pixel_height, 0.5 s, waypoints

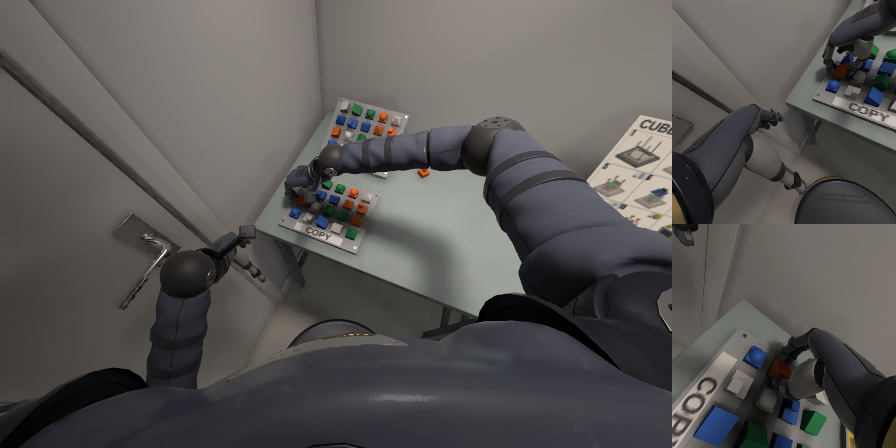R -106 619 427, 0 100 1, -93 0 37, 23, tips 15 28 124, 24 66 125, 6 66 125, -10 43 56, -22 42 51. L -204 560 209, 33 94 1, 52 -17 -84, 96, tips 15 12 123, 21 -106 124, 4 -106 125, -13 -107 122, -28 -104 102. Base. Camera 653, 0 88 48, 100 0 0

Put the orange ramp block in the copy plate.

R301200025500500500499t500499500i500501500m500501500r500500500l501499501 L252258093 B500500500
